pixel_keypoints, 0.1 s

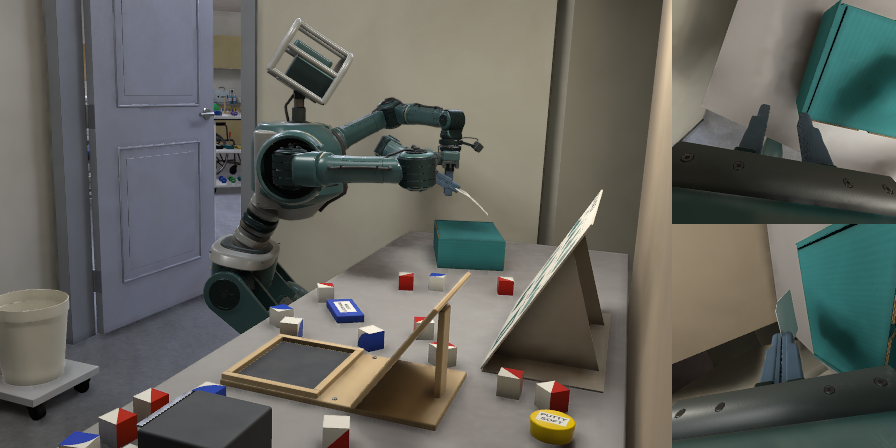R 321 -100 1867, 87 49 1, -48 85 22, 0. L 334 -99 2061, -3 98 19, -8 19 -98, 34. Base. Camera 1218, 3 -98 -19

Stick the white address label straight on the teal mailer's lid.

R579418502 L619391493 B500500500
